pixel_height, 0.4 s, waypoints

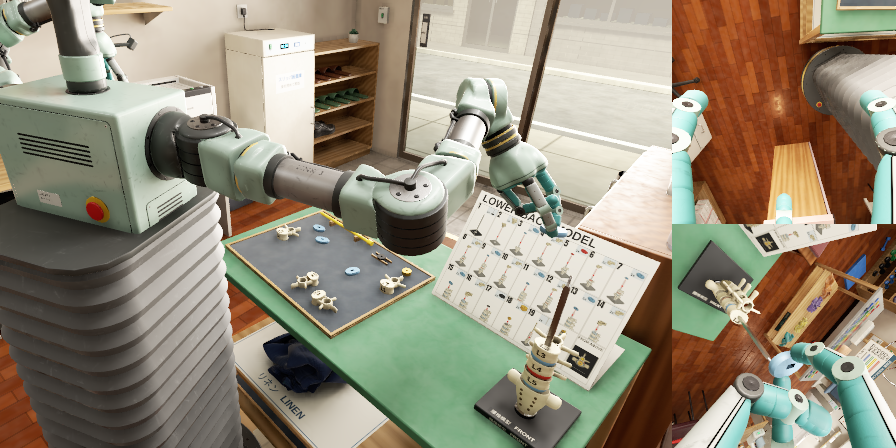R 374 387 701, 54 77 -34, 65 -64 -42, 29, tips 0 28 102, 18 5 149, -19 8 150. L -578 324 1207, 0 100 0, 94 0 -34, 142, tips 0 82 147, 71 -41 147, -71 -41 147. Base. Camera 778, 2 49 87, 100 -3 0

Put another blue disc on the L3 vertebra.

R569255373499530500485t500500499i489499496m511498496 L104093454500500500500 B500500500
